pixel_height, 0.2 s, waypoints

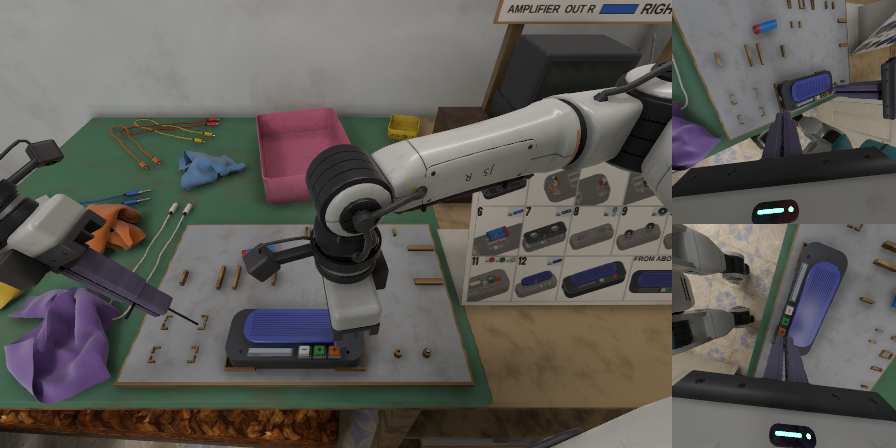R 9 434 214, 0 100 0, -17 0 98, 5. L -233 374 226, 52 85 0, 85 -52 -9, 2. Base. Head -19 45. Camera 525, 0 71 71, 100 0 0

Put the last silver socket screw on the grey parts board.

R378333086500512499495 L123303170504508517498 B500500500
